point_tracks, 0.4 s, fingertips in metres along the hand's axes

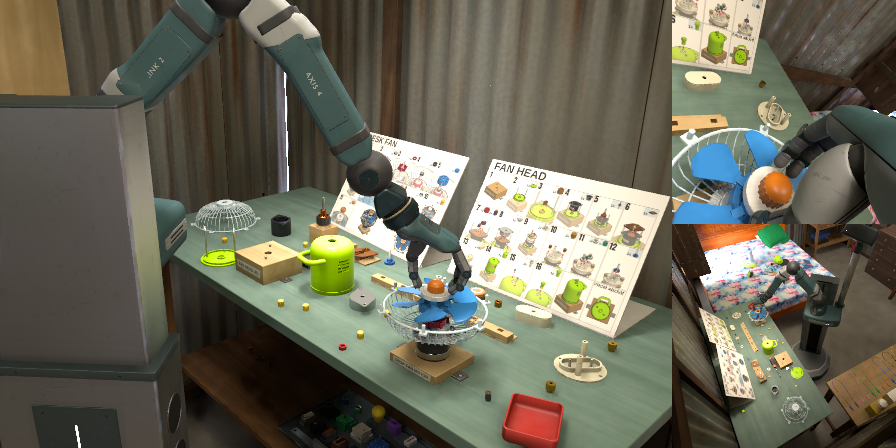R 175 104 1067, 3 90 43, 98 6 -20, 45, tips 15 17 124, 21 77 125, 4 77 125. Base. Camera 615, 0 -94 -33
0: (437.1, 220.6, 1.015)
1: (415.8, 280.5, 1.073)
2: (453.1, 283.4, 1.060)
3 thumb: (0.015, 0.017, 0.124)
4 index: (0.021, 0.077, 0.125)
5 middle: (0.004, 0.077, 0.125)
base: (0.000, 0.000, 0.000)

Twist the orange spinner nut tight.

0: (430.2, 214.5, 1.055)
1: (416.1, 283.9, 1.062)
2: (450.2, 279.7, 1.077)
